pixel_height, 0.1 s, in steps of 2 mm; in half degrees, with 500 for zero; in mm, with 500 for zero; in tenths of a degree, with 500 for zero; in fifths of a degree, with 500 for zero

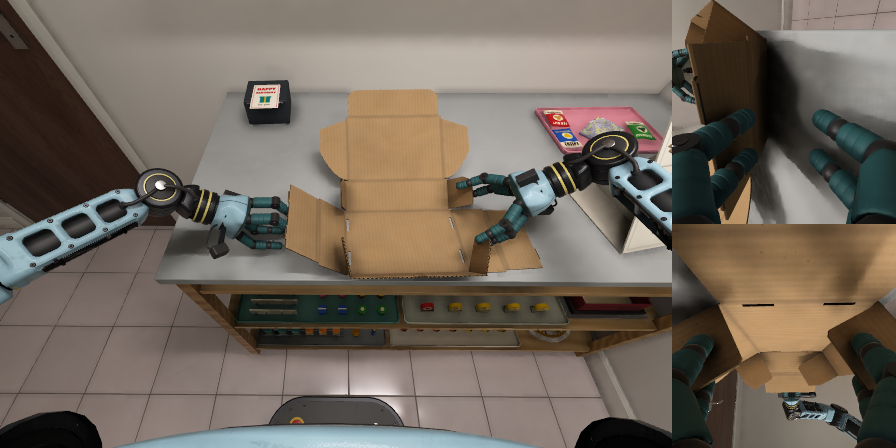R 278 474 358, -76 65 -2, 2 -1 -100, 108, tips 18 -63 131, 19 61 131, -19 66 129, -19 -67 128. L -106 486 328, 82 56 5, -56 83 -3, 43, tips 18 30 131, 19 -30 131, -19 -30 131, -19 30 131. Base. Head 1 55. Camera 1342, 0 82 58, 100 0 0

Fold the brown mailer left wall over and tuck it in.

R473214434501500500496t500502500i500497501m500497502r500505502 L282229428500500500501t500500500i500500500m500500500r500501500
